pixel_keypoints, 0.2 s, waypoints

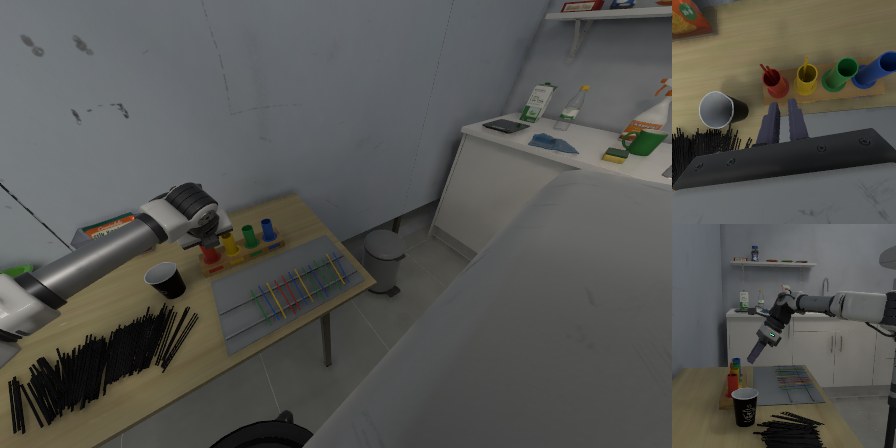R -338 45 603, -34 35 87, 79 -39 47, 13. Base. Camera 569, 0 -77 -64

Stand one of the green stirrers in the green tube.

R370498510374536501387528501 B500500500
